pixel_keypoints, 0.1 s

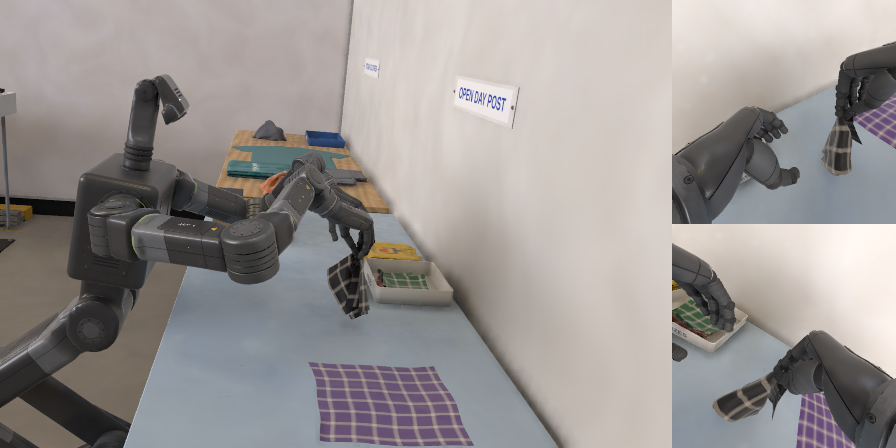R 53 62 1474, 11 89 44, 98 -17 8, 0, tips 14 41 124, 22 50 126, 4 51 126, -13 47 122, -27 49 109. L 35 31 1599, 3 98 -18, -100 4 8, 57, tips 14 -10 124, 22 -82 125, 4 -83 125, -13 -83 122, -28 -85 109. Base. Camera 674, 10 -96 -28

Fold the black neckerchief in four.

R517471499517540498528537497t505531484i497482491m501490495r500501500l500500500 L512452507500518499526517502t501499501i500500500m500500500r500500500l500500500
